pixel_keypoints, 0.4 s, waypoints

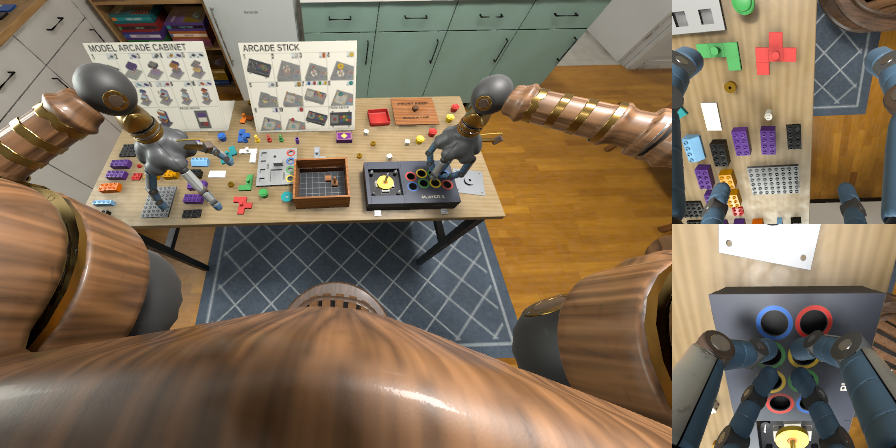R 360 -183 779, -1 42 91, -69 66 -30, 27, tips 0 -23 178, 22 0 178, 0 24 178, -22 0 178. L -410 -124 660, 0 41 91, 69 66 -30, 195, tips 0 110 179, 110 0 179, 0 -110 179, -110 0 179. Base. Camera 1519, 0 -41 -91

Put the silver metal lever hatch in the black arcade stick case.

R663382526642414520638423525t500500501i500500500m500499500r501500500 L333394501 B500500500
